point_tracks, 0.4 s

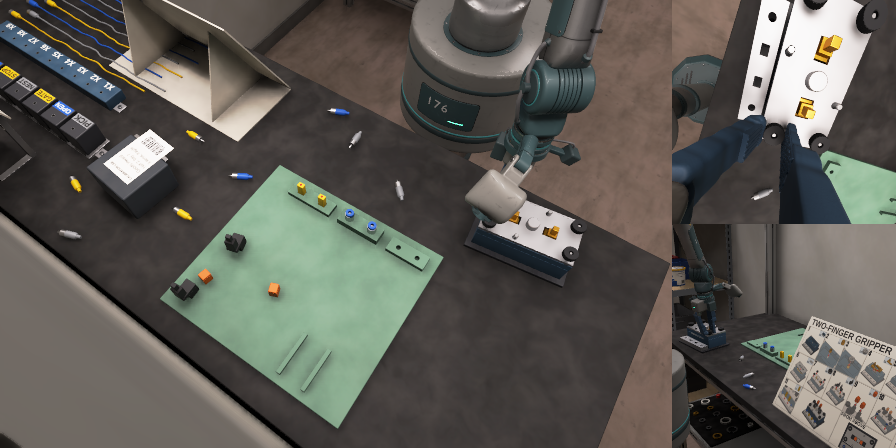R 297 -45 854, -4 59 81, -46 70 -54, 24. Base. Camera 810, -1 -49 -87
0: (521.5, 151.4, 0.757)
1: (500.9, 190.4, 0.866)
2: (494.3, 206.5, 0.842)
base: (0.000, 0.000, 0.000)

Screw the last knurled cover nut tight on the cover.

0: (521.3, 151.9, 0.757)
1: (501.8, 188.0, 0.870)
2: (492.9, 209.7, 0.838)
